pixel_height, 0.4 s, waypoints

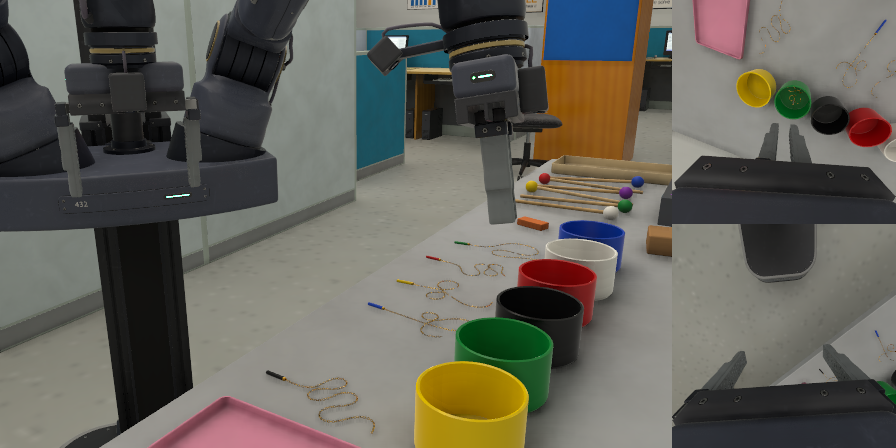R -216 146 649, 0 100 0, 94 0 33, 110. L 142 144 513, 11 97 -21, 33 17 93, 15. Camera 320, 0 29 96, 100 1 0

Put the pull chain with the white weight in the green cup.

done
